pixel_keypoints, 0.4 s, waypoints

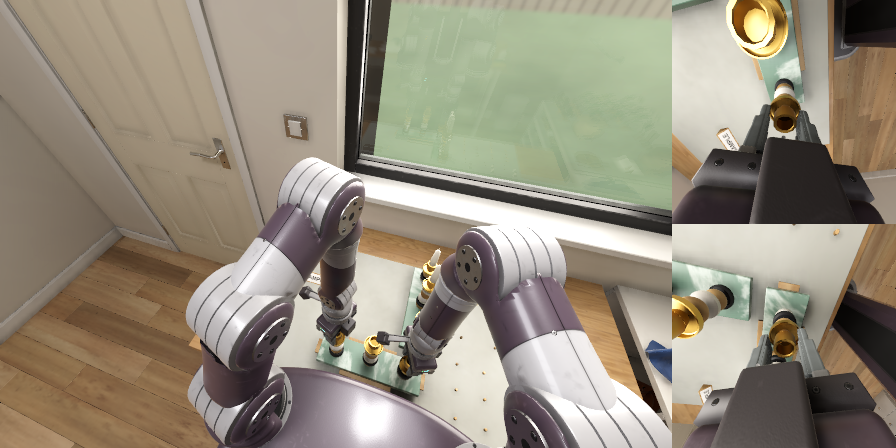R 192 355 705, 0 68 74, 4 74 -68, 39. L 2 287 726, 0 68 73, -66 55 -51, 39. Base. Camera 894, 0 -68 -74

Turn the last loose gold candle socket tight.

R584679501563693490584715513 L500630500501677495498644507 B500500500
